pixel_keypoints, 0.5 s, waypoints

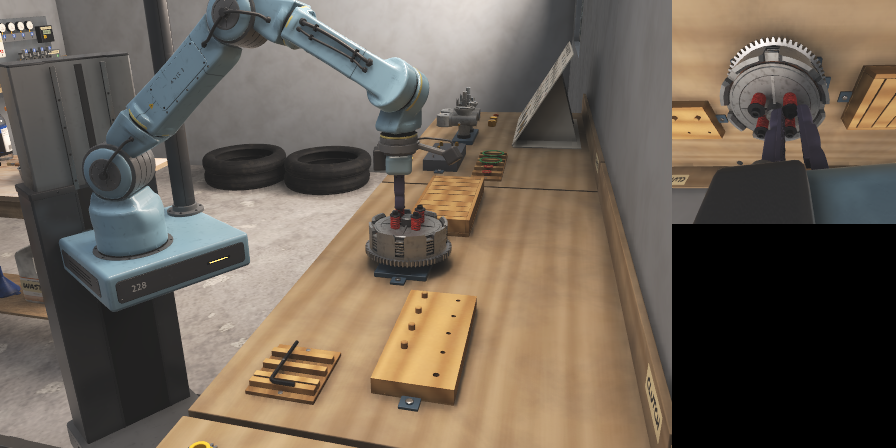R 111 -41 1082, 5 94 35, 12 -35 93, 14. Base. Camera 460, -5 -93 -35

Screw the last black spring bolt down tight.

R564362503574465509556461496 B500500500
